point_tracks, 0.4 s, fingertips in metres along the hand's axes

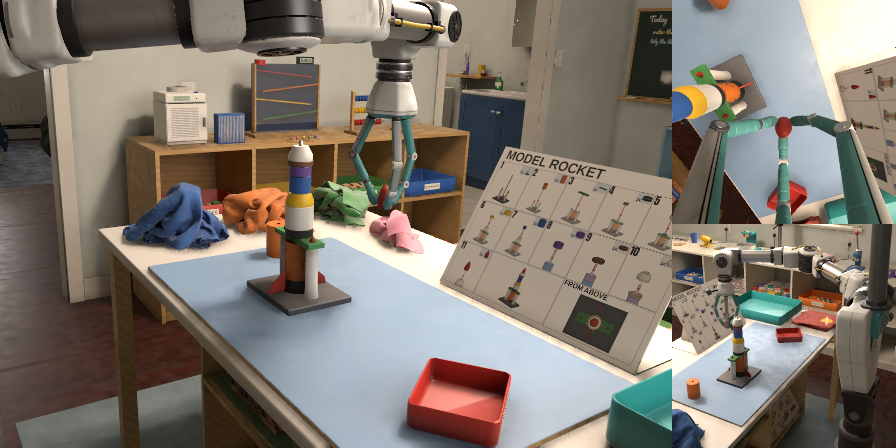R 86 -41 1114, -4 96 27, 94 13 -31, 21, tips 0 -18 199, 14 8 199, -15 7 199. Camera 456, 4 -96 -27
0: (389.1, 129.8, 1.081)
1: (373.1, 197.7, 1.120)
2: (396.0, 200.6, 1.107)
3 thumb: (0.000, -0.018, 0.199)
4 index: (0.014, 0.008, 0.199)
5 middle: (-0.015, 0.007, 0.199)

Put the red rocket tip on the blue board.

0: (394.9, 201.7, 1.114)
1: (386.9, 264.8, 1.158)
2: (395.1, 269.3, 1.136)
3 thumb: (0.000, -0.010, 0.196)
4 index: (-0.001, 0.000, 0.193)
5 middle: (-0.003, 0.002, 0.195)
